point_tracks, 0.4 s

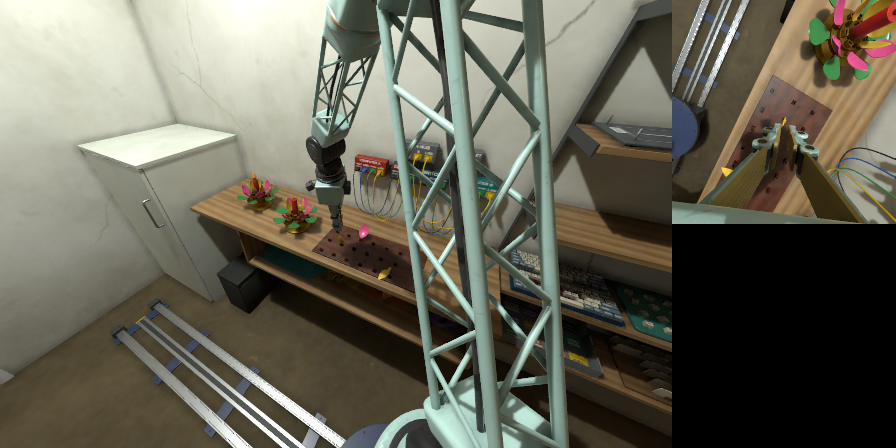R 8 -1 886, 11 64 76, 14 -76 63, 13. Base. Head -20 37. Camera 682, 0 -80 -60
0: (333.7, 201.0, 0.795)
1: (336.6, 226.0, 0.876)
2: (337.7, 219.6, 0.897)
base: (0.000, 0.000, 0.000)
head: (-0.344, 0.640)

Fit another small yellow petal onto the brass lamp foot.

0: (335.0, 205.6, 0.822)
1: (335.9, 230.3, 0.900)
2: (339.6, 224.7, 0.919)
